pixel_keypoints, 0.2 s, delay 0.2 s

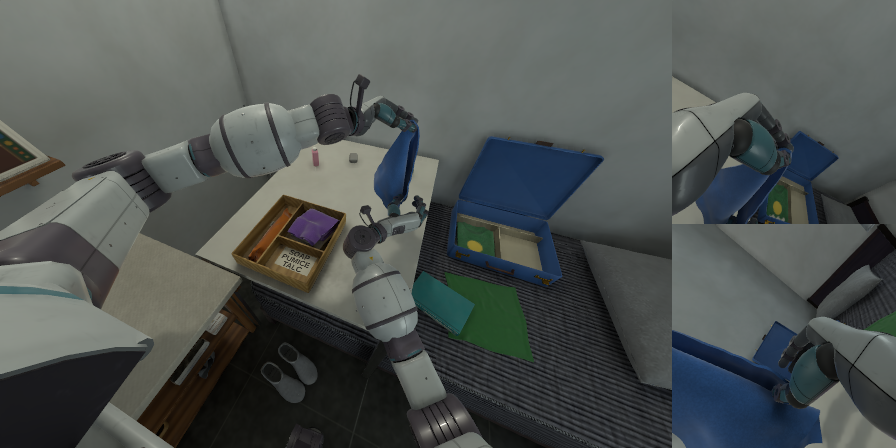R 244 -81 760, 31 -67 68, 95 23 -21, 32, tips 22 32 154, 29 84 155, 6 84 154. L 205 -277 621, 94 26 23, -4 75 -66, 0, tips 18 -48 153, 30 -63 154, 4 -63 156. Base. Head 22 49. Camera 690, 0 -66 -75

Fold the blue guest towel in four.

R567498500t500500500 L534326500t507471488i498519491m503513493 B500500500
